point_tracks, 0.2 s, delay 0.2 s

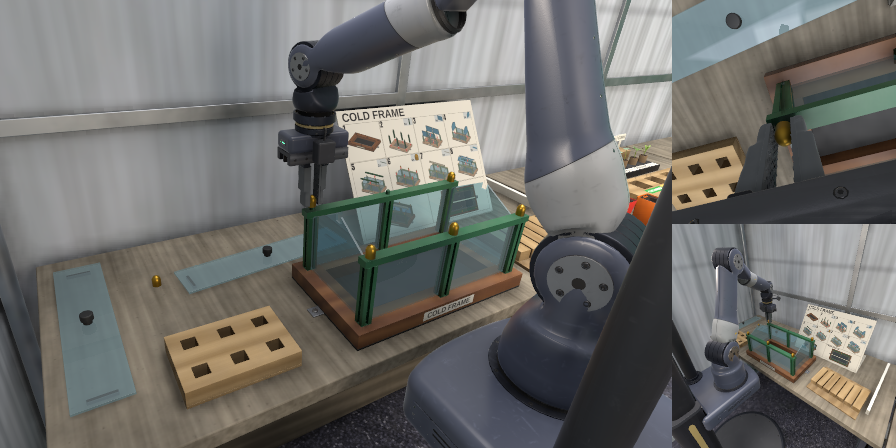R -43 -47 800, -6 89 46, 85 -20 49, 15. Base. Camera 504, 6 -89 -46
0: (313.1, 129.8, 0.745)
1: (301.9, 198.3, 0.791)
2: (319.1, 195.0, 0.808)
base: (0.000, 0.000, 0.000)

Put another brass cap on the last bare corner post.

0: (313.2, 132.7, 0.747)
1: (305.6, 200.0, 0.797)
2: (315.5, 198.1, 0.807)
